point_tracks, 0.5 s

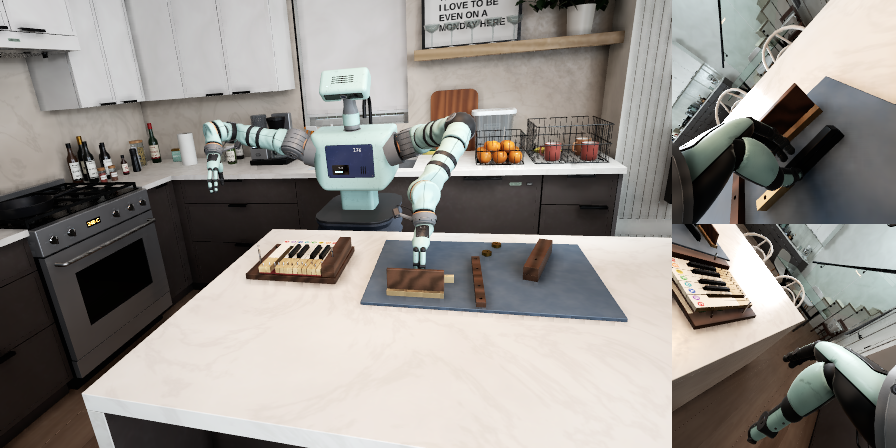R -410 -130 1487, 8 94 33, -4 33 -94, 81, tips 13 -10 103, 20 89 104, 5 90 105. L 221 117 1125, 8 94 32, 18 -33 93, 18, tips 13 -24 105, 20 -54 106, 5 -54 105. Base. Camera 1450, -8 -94 -33
0: (211.4, 151.1, 1.448)
1: (221.5, 182.0, 1.535)
2: (212.7, 189.2, 1.440)
3: (0.013, -0.010, 0.103)
4: (0.020, 0.089, 0.104)
5: (0.005, 0.090, 0.105)
10: (418.2, 224.7, 1.086)
11: (418.9, 264.6, 1.143)
12: (418.9, 270.7, 1.108)
13: (0.013, -0.024, 0.105)
14: (0.020, -0.054, 0.106)
15: (0.005, -0.054, 0.105)
base: (0.000, 0.000, 0.000)

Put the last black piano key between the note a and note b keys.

0: (211.5, 151.0, 1.449)
1: (221.6, 182.0, 1.535)
2: (212.8, 189.1, 1.440)
3: (0.012, -0.010, 0.103)
5: (0.006, 0.090, 0.105)
10: (418.2, 228.7, 1.090)
11: (418.9, 268.5, 1.146)
12: (418.9, 274.4, 1.112)
13: (0.013, -0.027, 0.105)
14: (0.020, -0.051, 0.106)
15: (0.005, -0.052, 0.105)
